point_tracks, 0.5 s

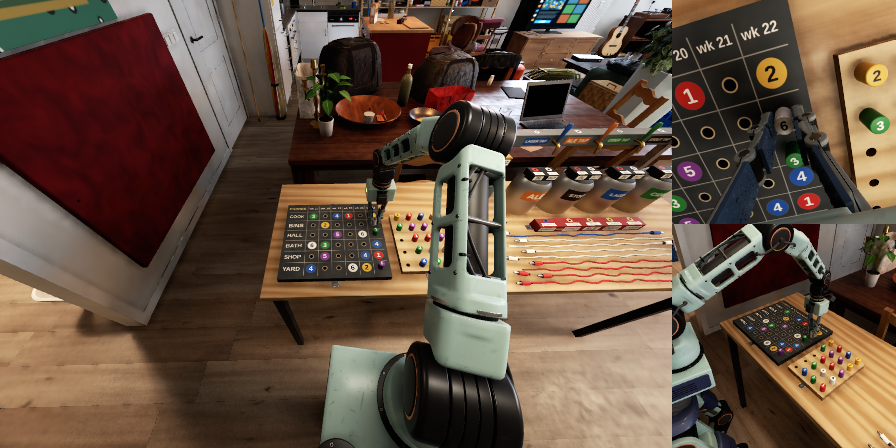R 156 -21 904, 0 65 76, 100 -2 1, 21. Base. Camera 1536, 0 -64 -77
0: (377.9, 195.7, 0.813)
1: (368.6, 217.8, 0.904)
2: (378.7, 217.6, 0.905)
base: (0.000, 0.000, 0.000)

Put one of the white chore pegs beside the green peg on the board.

0: (377.6, 197.1, 0.818)
1: (366.5, 219.0, 0.909)
2: (380.3, 218.7, 0.910)
